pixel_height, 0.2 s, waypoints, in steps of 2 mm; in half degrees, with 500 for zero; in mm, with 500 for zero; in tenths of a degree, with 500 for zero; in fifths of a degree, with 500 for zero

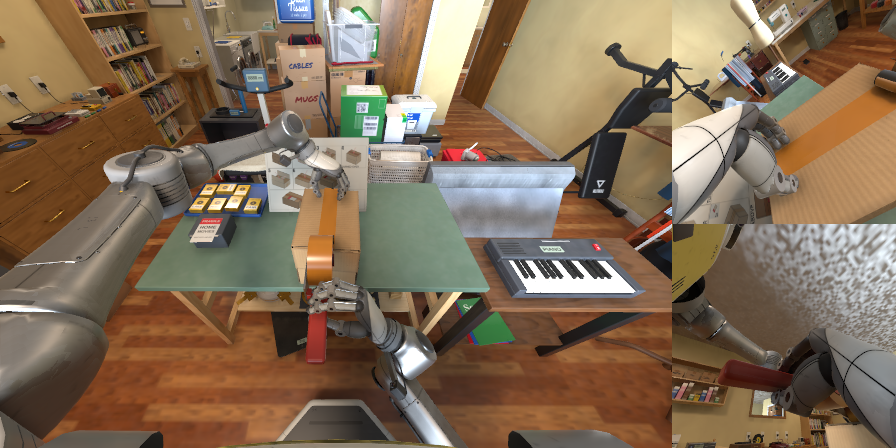R -40 429 184, -100 2 10, 2 -93 36, 17, tips 15 29 134, 25 59 134, 10 66 135, -10 73 131. L -23 458 579, 0 100 0, -100 0 4, 49, tips 13 -19 134, 25 -84 135, 7 -85 135, -12 -85 131. Base. Head 0 46. Camera 1467, 0 72 70, 100 0 0

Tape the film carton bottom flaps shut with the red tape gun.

R314325499517499499485t504544480i498490496m496480490r498489497 L328195501500500500503t500502500i501499501m500500501r500499500 B500500500
